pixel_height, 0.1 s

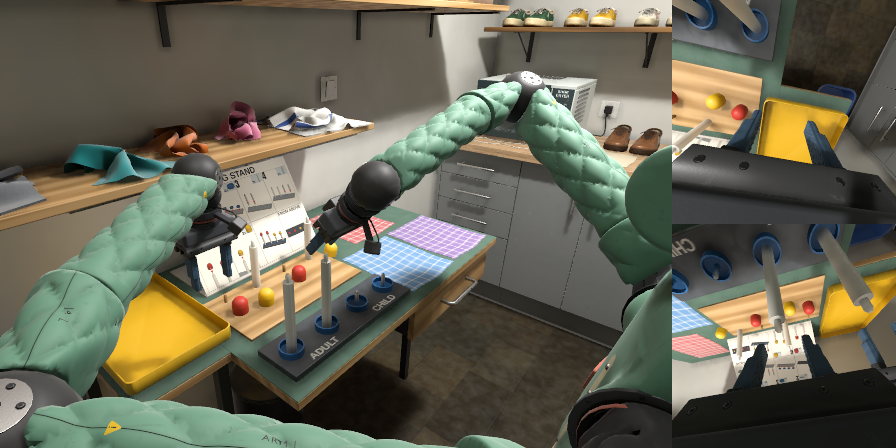R -31 414 805, -48 77 43, -67 0 -74, 49. L -248 452 733, 0 100 1, -68 1 -74, 60. Base. Camera 645, 0 42 91, 100 0 0

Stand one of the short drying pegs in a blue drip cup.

R310234237500500500500 L211276193 B500500500
